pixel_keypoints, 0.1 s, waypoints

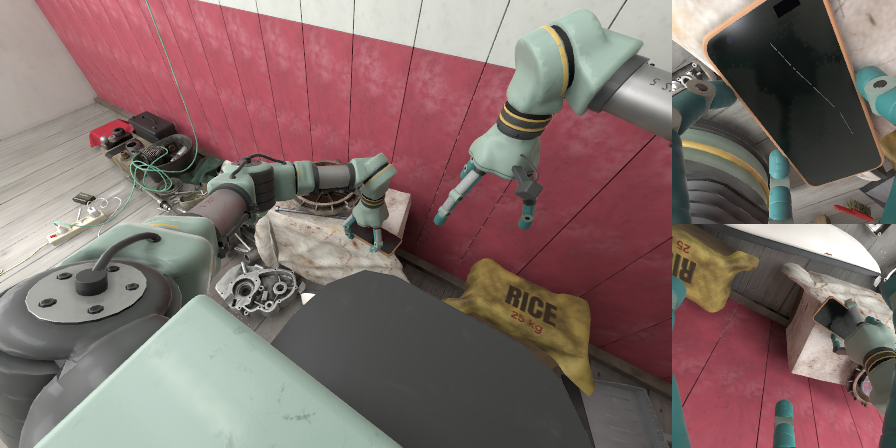R 254 -38 503, 0 64 77, -83 -43 36, 142, tips 0 -82 147, 71 41 147, -71 41 147. L 92 36 816, 1 64 77, 61 -61 50, 85, tips 0 63 146, 38 -24 147, -35 -25 146. Camera 1050, 0 -64 -77

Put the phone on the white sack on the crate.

R670383499686496500596442500 L534475499541499502519535496t500503500i503500500m497500500
